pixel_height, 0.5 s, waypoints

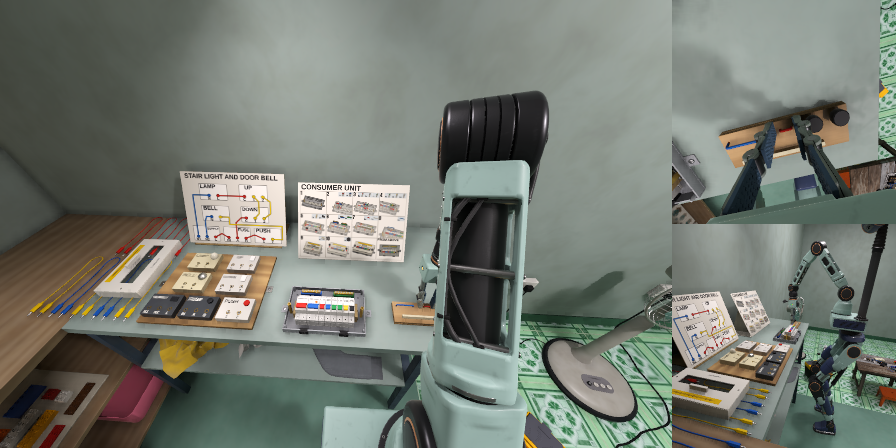R 293 658 387, 0 100 -9, 100 -1 -6, 29. Base. Camera 696, 0 65 76, 100 0 0

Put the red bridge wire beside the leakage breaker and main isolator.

R426301039500500500481 B500500500
